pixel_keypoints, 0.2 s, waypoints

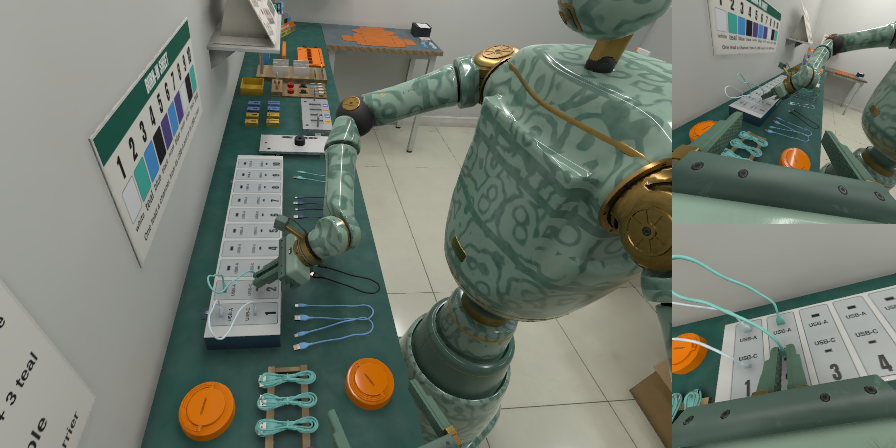R -166 119 797, -81 48 33, -10 -67 73, 9. L 53 238 479, -38 -48 79, 93 -18 33, 110. Base. Camera 717, 9 -74 -66

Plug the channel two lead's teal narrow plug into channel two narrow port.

R466543500423586505424576497 L592890500 B500500500
